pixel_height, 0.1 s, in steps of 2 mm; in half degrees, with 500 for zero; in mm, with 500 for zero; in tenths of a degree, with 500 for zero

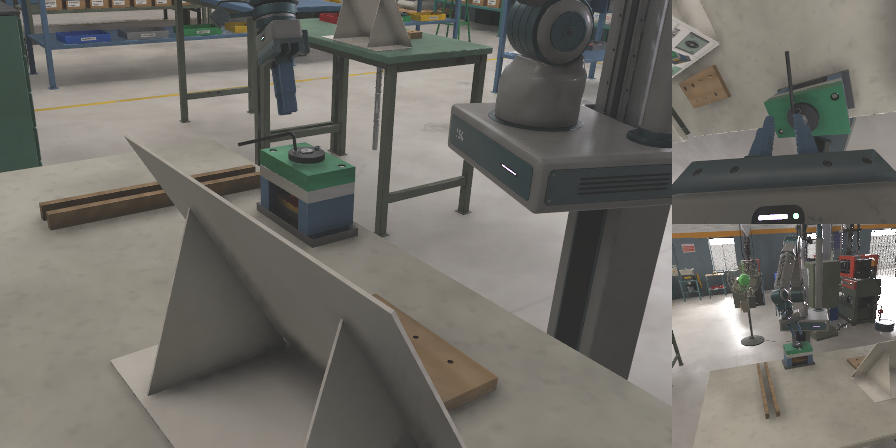R -68 269 1065, 16 93 -33, -31 36 88, 24. Base. Camera 1294, 1 40 92, 100 -3 0

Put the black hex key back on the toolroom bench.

R274106511465501483500 B500500500
